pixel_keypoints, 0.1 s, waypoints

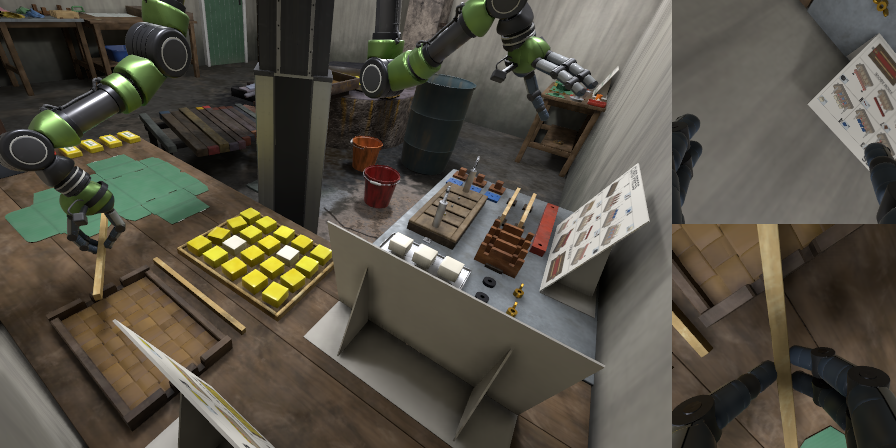R -531 44 744, -15 83 54, -88 14 -45, 7, tips 0 -13 145, 12 11 147, -12 11 147. L 455 -248 667, 54 84 -9, 13 3 99, 126, tips 0 75 145, 12 -74 147, -12 -74 147. Base. Camera 622, 11 -80 -58

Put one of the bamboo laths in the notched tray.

R257455508275522506264526506t500510496i500491496m500491496 L687246501705335501744292501i500500500m500500500 B500500500
